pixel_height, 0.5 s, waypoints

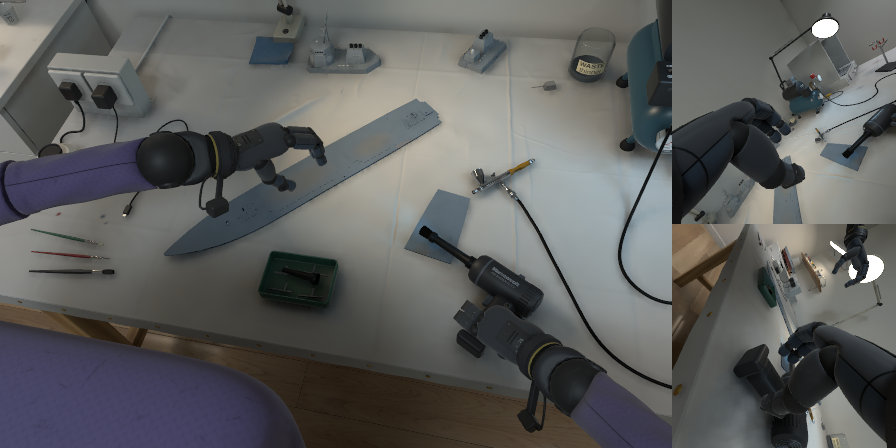R 151 841 346, 5 86 52, -76 -30 57, 56, tips 17 4 105, 26 76 107, 7 76 107. L -119 638 527, 45 88 15, -75 46 -48, 44, tips 17 -10 106, 26 -70 107, 7 -70 107. Camera 896, -9 83 55, 99 11 0

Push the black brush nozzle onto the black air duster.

R503321104500500501499t500500500i500500500m500500500 L301168259499500500501t500500500i500500500m500500500
